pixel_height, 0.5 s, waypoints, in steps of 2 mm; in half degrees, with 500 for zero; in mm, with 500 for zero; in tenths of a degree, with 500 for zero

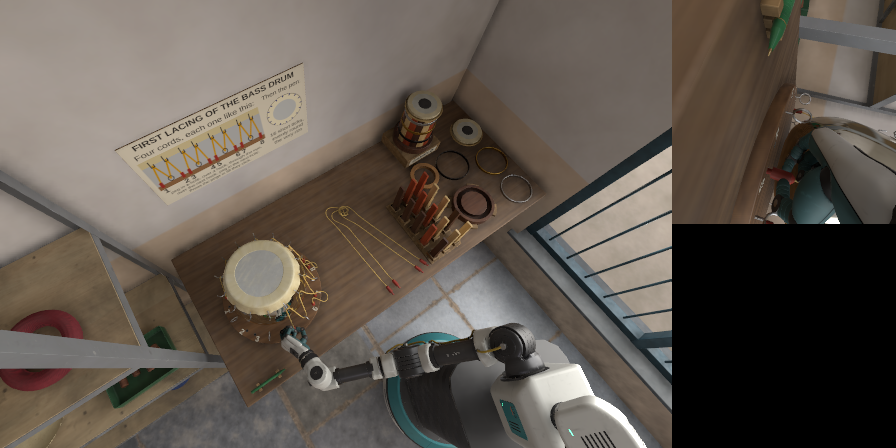R -113 1362 147, 4 48 88, -100 -5 7, 0, tips 17 35 106, 18 57 108, 6 44 64, -10 41 57, -21 41 52. Base. Camera 1405, 3 92 38, 100 -3 0

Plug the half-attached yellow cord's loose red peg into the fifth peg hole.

R294325015500500500501t503521486i505480486m500501499r499501499l500501499 B500500500
